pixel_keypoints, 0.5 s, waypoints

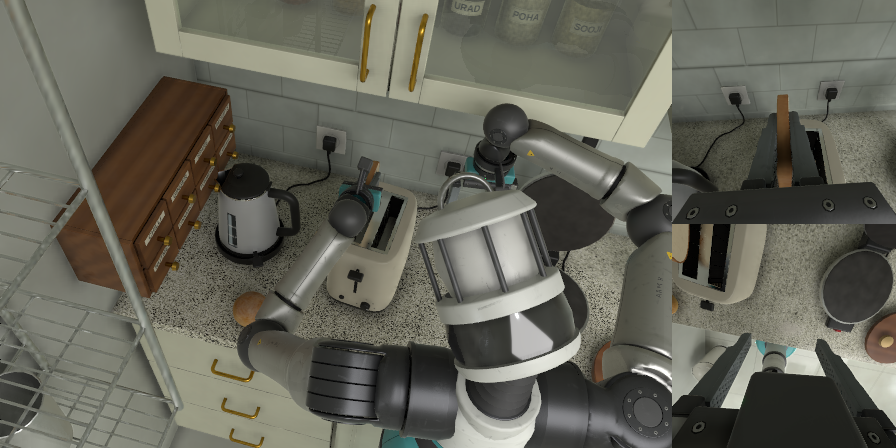R 259 -11 1088, -5 64 77, 99 12 -4, 80. L 78 -104 1241, 25 -41 88, 96 20 -19, 12. Camera 1194, 5 -64 -77

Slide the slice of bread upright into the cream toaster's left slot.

R650423500 L521454505540427505529423504
